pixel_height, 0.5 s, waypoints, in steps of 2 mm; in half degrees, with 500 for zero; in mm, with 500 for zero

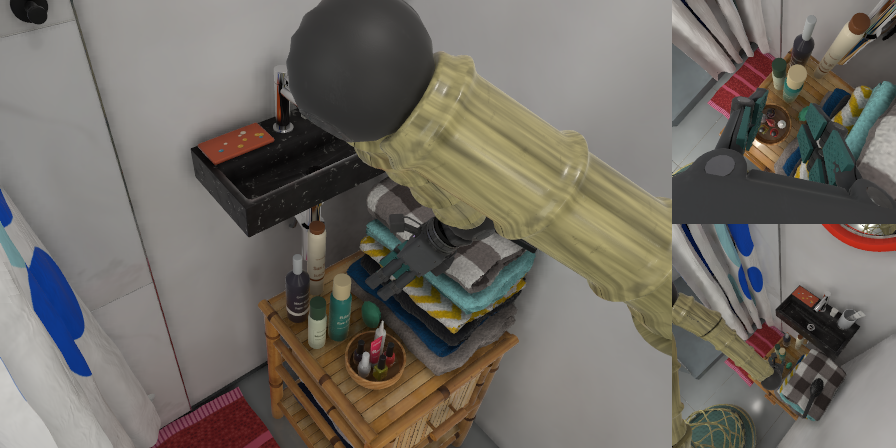R 129 797 666, -47 87 15, 48 11 87, 50. Camera 1594, 3 71 71, 100 -4 0

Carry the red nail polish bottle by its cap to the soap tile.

R394334347504508484500
